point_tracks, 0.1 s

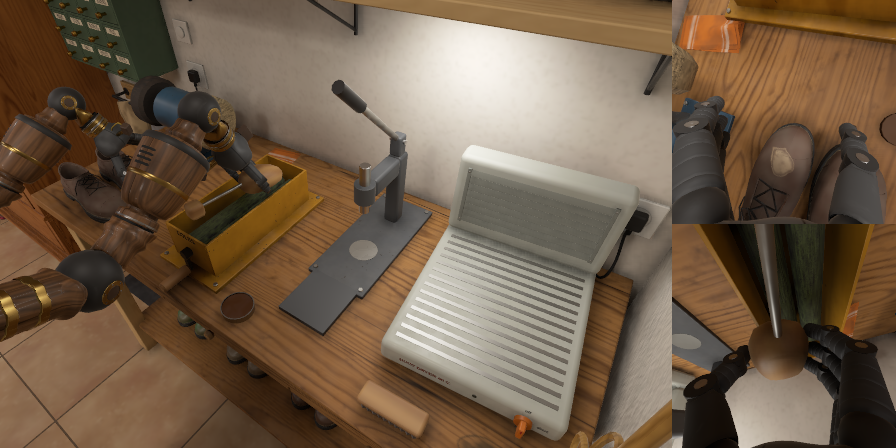R -195 -109 971, 24 41 88, -71 -55 45, 63, tips 0 -46 145, 23 30 147, 0 34 147, -23 29 147. L -502 -149 1120, 57 58 58, -33 81 -48, 126, tips 0 76 145, 23 -74 147, 0 -74 147, -23 -74 147. Camera 1550, -3 -74 -67
0: (227.4, 146.8, 0.865)
1: (262.6, 185.2, 0.953)
2: (240.6, 167.4, 0.990)
3: (0.000, -0.046, 0.145)
4: (0.023, 0.030, 0.147)
5: (0.000, 0.034, 0.147)
6: (-0.023, 0.029, 0.147)
10: (108.7, 136.2, 1.050)
11: (133.0, 188.4, 1.084)
12: (162.7, 147.8, 1.155)
13: (0.000, 0.076, 0.145)
14: (0.023, -0.074, 0.147)
15: (0.000, -0.074, 0.147)
16: (-0.023, -0.074, 0.147)

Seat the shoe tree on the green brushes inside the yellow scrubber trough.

0: (229.7, 137.5, 0.897)
1: (260.7, 172.3, 0.992)
2: (240.7, 159.9, 1.018)
3: (0.000, -0.027, 0.143)
4: (0.023, 0.019, 0.145)
5: (0.000, 0.025, 0.145)
6: (-0.023, 0.020, 0.145)
10: (108.5, 136.2, 1.050)
11: (132.9, 188.4, 1.084)
12: (162.6, 147.8, 1.155)
